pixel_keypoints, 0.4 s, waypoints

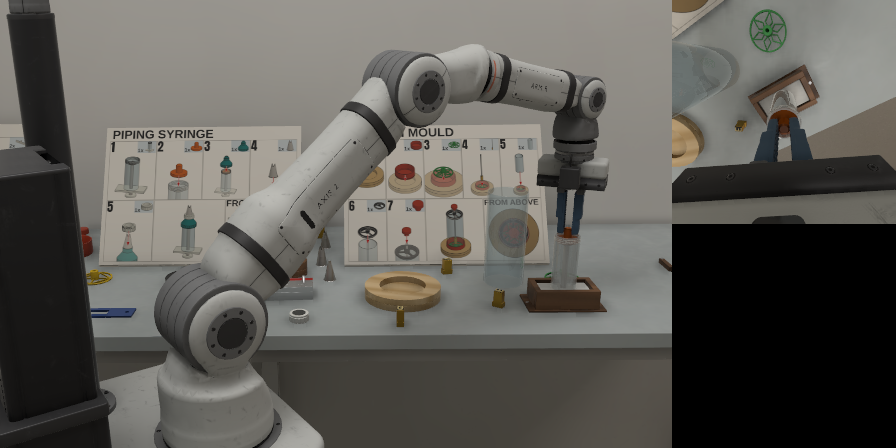R 405 4 1290, 2 95 30, 91 11 -40, 13. Base. Camera 1405, -1 -95 -30

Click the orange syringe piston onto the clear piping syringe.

R735396499722496498738498499 B500500500
